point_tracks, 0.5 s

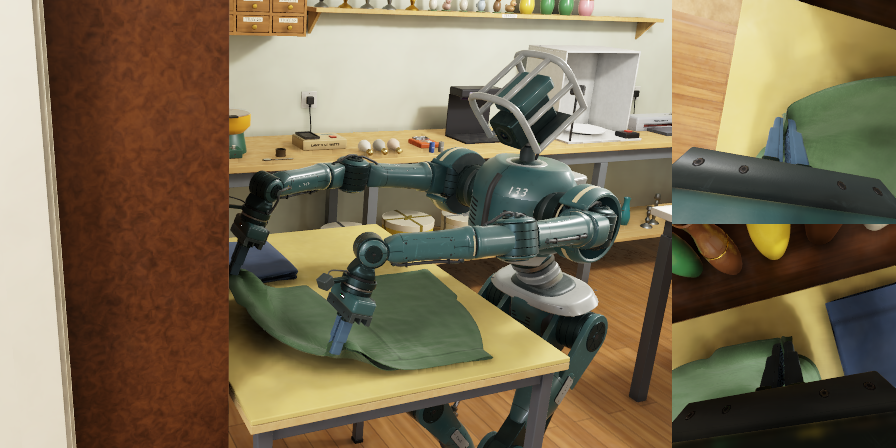R -239 105 1723, -37 92 15, -39 -30 87, 4. L -2 243 1459, -33 93 17, -40 -30 87, 5. Base. Camera 1554, 5 -95 -32
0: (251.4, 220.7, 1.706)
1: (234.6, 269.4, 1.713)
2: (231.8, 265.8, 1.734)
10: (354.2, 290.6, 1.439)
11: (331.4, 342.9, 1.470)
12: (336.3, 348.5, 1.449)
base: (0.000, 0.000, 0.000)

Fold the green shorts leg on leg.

0: (264.4, 192.4, 1.695)
1: (251.6, 242.6, 1.707)
2: (248.4, 239.1, 1.729)
10: (360.4, 273.1, 1.432)
11: (341.4, 327.1, 1.465)
12: (345.5, 331.5, 1.447)
